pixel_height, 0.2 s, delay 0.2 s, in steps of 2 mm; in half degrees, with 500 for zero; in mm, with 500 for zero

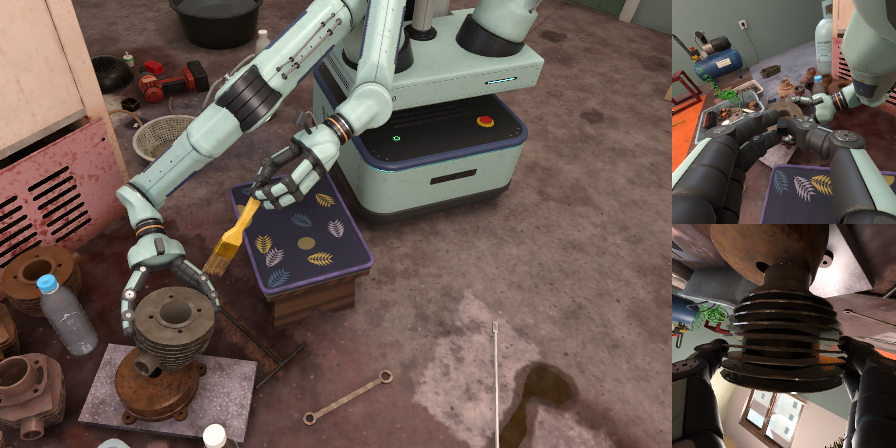R -291 899 584, 37 33 -87, 85 26 47, 144, tips 0 -85 177, 15 80 179, -15 82 179. L -112 688 729, -74 39 -55, -52 20 83, 5, tips 0 14 176, 15 -14 178, -15 -14 178. Camera 1090, 3 73 69, 100 -4 0

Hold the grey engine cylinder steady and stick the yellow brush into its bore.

R177311096492500508485t500538505i500470504m500471504 L260195197501499500495t500482492i500515494m500515494
